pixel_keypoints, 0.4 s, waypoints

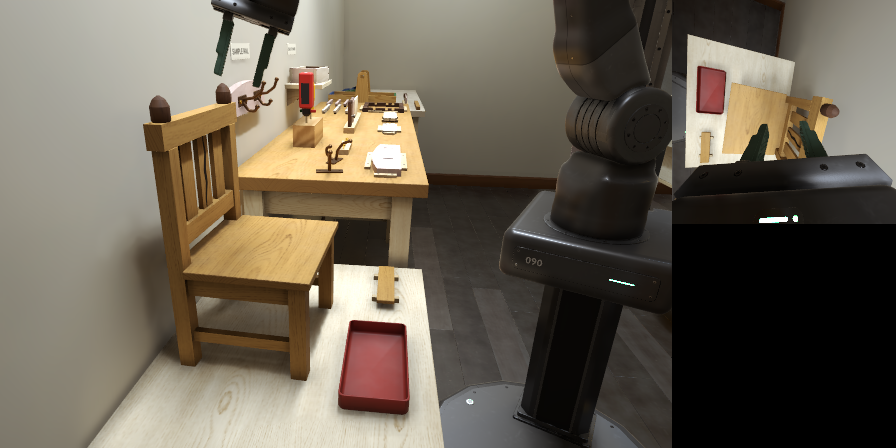R -140 -217 660, -29 94 20, -94 -24 -23, 44. Base. Camera 531, 1 -93 -37

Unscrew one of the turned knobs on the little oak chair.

R325124425359257458312257460 B500500500
